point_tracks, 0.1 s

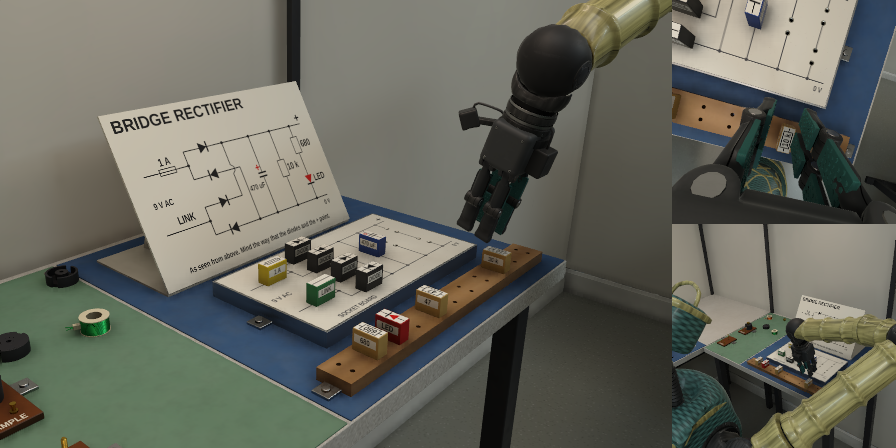R 205 -7 969, -25 82 52, 64 -26 72, 29. Camera 410, 2 -93 -36
0: (517.3, 140.9, 0.907)
1: (475.0, 222.2, 0.951)
2: (492.3, 213.1, 0.987)

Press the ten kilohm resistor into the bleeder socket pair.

0: (537.1, 159.6, 0.908)
1: (491.4, 238.2, 0.954)
2: (508.0, 228.4, 0.990)
